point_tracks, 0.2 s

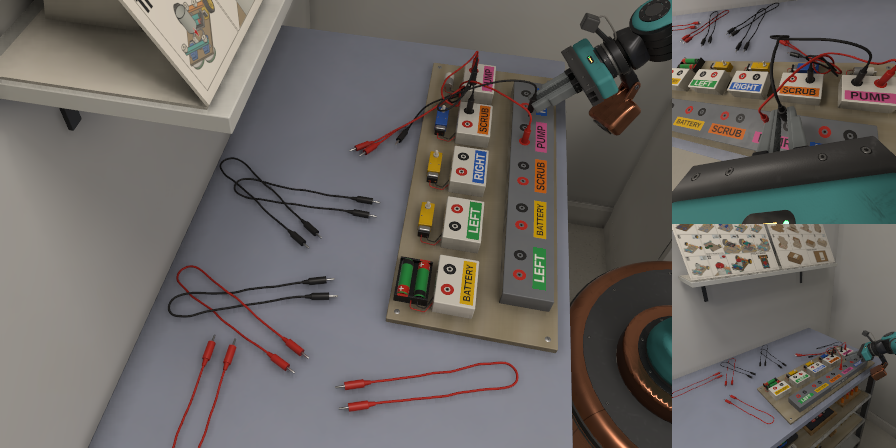R 363 -220 1139, -80 46 39, -15 -77 62, 11. Camera 852, 0 -63 -78
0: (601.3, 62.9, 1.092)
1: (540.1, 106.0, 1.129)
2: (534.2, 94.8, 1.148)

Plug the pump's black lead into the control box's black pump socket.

0: (598.5, 69.0, 1.103)
1: (537.0, 109.8, 1.144)
2: (533.2, 102.5, 1.156)
